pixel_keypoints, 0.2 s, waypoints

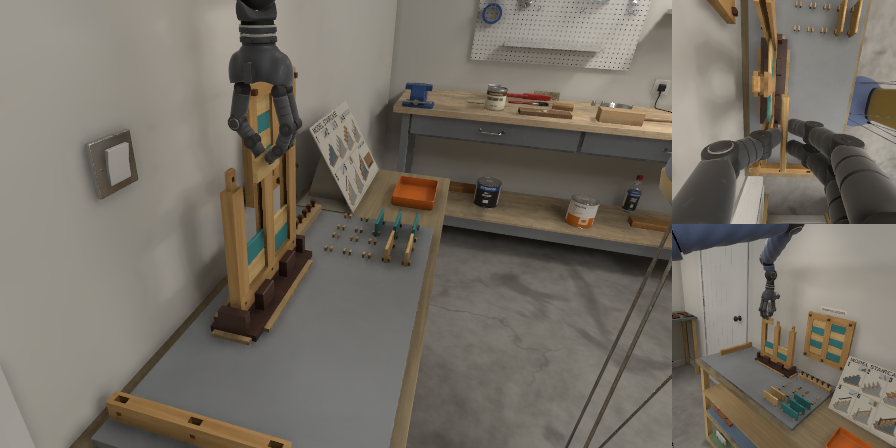R -125 -135 801, 0 89 45, 96 13 -25, 4, tips 0 -13 176, 15 12 178, -15 13 178. Base. Camera 637, 4 -88 -46

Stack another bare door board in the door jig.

R425284500425386499435388500t500507497i500494498m500495498 B500500500
